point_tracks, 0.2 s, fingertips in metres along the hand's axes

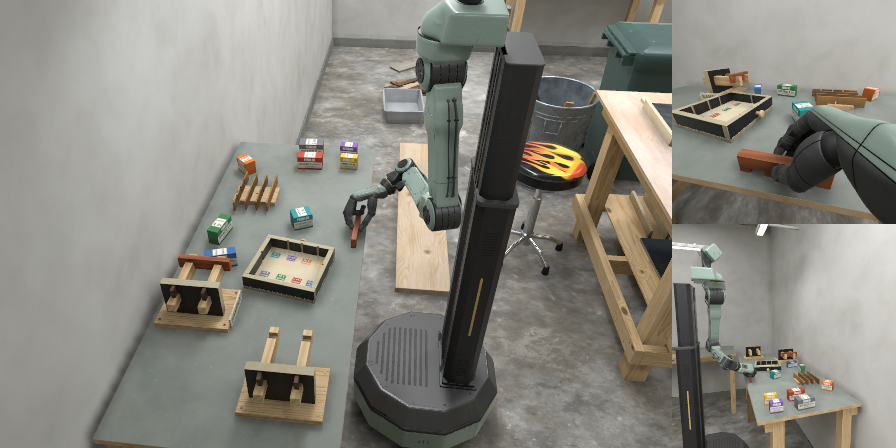R 71 6 1927, -25 97 5, -96 -26 9, 12, tips 20 40 149, 31 71 150, 8 71 149, -14 52 73. Base. Camera 1237, 0 -78 -62
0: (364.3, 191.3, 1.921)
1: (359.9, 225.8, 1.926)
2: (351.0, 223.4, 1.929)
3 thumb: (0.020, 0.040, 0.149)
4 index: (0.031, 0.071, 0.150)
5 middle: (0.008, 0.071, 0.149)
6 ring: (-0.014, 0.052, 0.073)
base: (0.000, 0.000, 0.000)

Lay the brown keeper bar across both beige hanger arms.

0: (364.5, 191.3, 1.922)
1: (358.3, 225.3, 1.924)
2: (352.8, 223.8, 1.926)
3 thumb: (0.023, 0.067, 0.138)
4 index: (0.028, 0.055, 0.145)
5 middle: (0.007, 0.060, 0.144)
6 ring: (-0.013, 0.053, 0.070)
